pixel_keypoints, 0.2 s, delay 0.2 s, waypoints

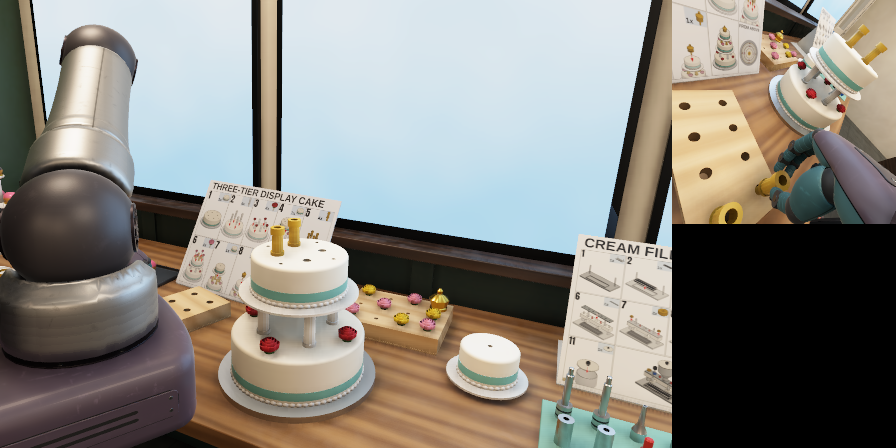R -414 148 1004, -4 96 27, 99 8 -13, 17, tips 16 32 124, 24 62 125, 7 64 124, -10 40 63, -21 40 56. Base. Camera 1343, 4 -96 -28

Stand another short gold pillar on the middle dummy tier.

R310453464310542464319543466t501511497i499493499m499494498r500500496l500500497 B500500500
